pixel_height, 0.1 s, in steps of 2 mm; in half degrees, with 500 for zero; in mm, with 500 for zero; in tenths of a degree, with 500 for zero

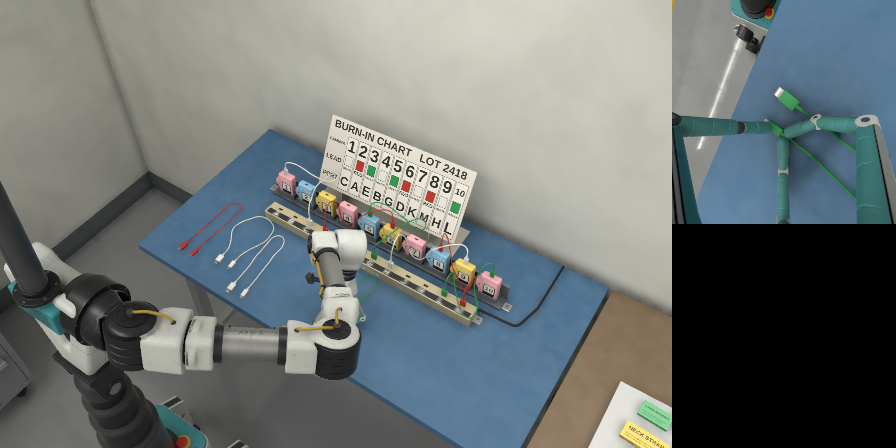R -78 1537 951, -21 94 -27, 57 34 74, 14, tips 0 -24 168, 8 3 167, -7 3 167. Base. Camera 2300, -3 75 66, 100 4 0

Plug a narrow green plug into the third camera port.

R330333382500500500499t500505500i500502501m499502501
